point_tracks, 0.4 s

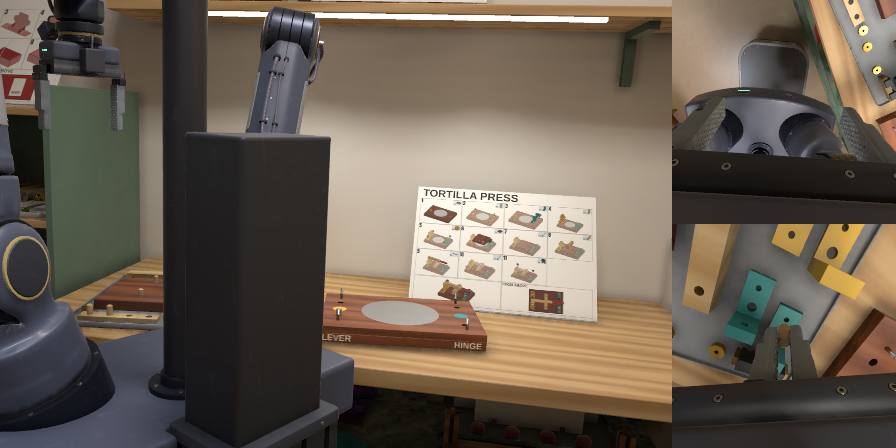R -138 87 1349, -5 98 18, 88 -4 47, 10. L -404 -161 994, -4 98 17, 64 -11 76, 110. Base. Camera 436, 4 -98 -17
0: (272.7, 208.5, 1.327)
1: (264.4, 263.8, 1.341)
2: (277.6, 262.8, 1.356)
10: (79.4, 44.0, 0.974)
11: (118.3, 122.5, 1.044)
12: (40.8, 121.0, 0.945)
base: (0.000, 0.000, 0.000)

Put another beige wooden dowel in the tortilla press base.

0: (318.3, 214.9, 1.317)
1: (312.1, 270.4, 1.333)
2: (320.7, 269.7, 1.343)
10: (79.2, 44.1, 0.974)
11: (118.0, 122.5, 1.044)
12: (40.6, 121.0, 0.945)
